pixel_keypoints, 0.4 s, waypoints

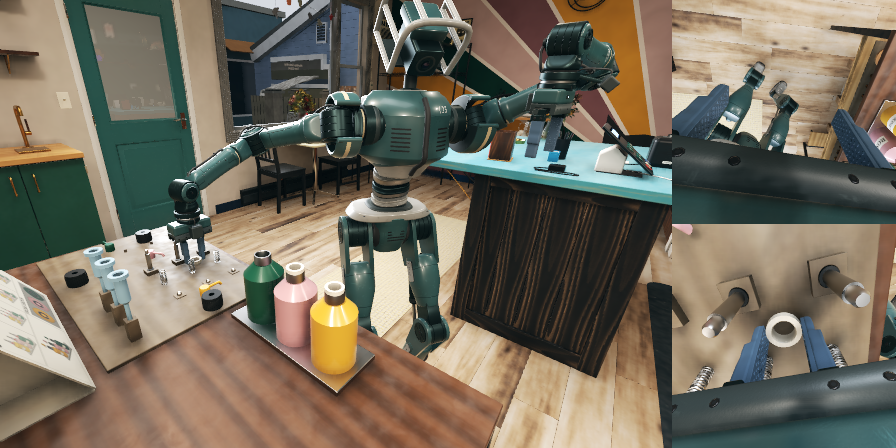R -427 101 988, -2 92 38, 64 -28 71, 35. L 450 -165 716, -1 92 38, -73 25 -63, 110. Base. Camera 1307, 2 -92 -38

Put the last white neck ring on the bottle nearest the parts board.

R352477482355536495361533471 B500500500
